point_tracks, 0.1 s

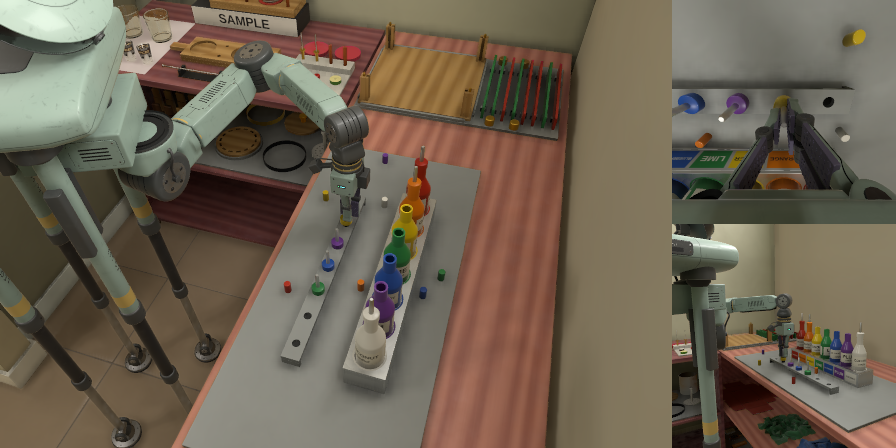R 29 -27 1238, 4 67 74, 31 -71 63, 7. Base. Camera 981, -4 -67 -74
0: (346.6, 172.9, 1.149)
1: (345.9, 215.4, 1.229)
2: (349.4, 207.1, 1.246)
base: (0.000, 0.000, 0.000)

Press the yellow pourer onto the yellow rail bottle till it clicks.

0: (346.6, 162.7, 1.126)
1: (346.3, 205.5, 1.209)
2: (349.0, 199.4, 1.222)
